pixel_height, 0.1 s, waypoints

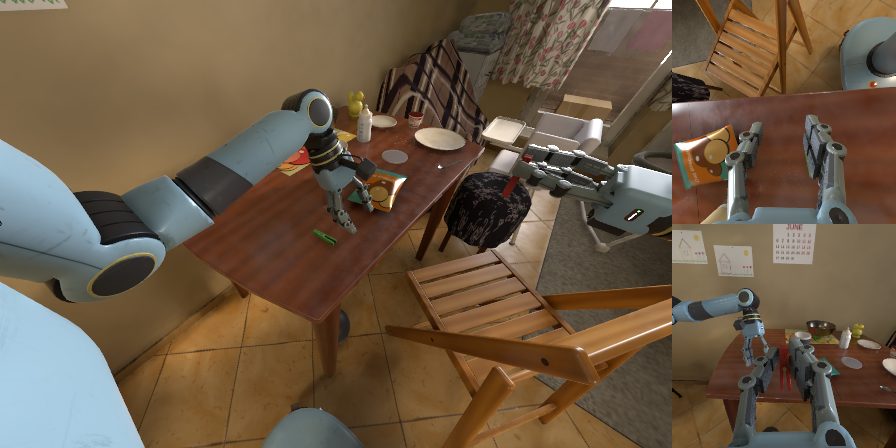R 273 184 306, -77 -1 64, 64 -7 76, 14. L 48 357 379, 42 90 -11, -71 25 -66, 54. Camera 464, 0 71 71, 100 0 0

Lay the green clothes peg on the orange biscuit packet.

R523160282494501505486 L346217092502491517503
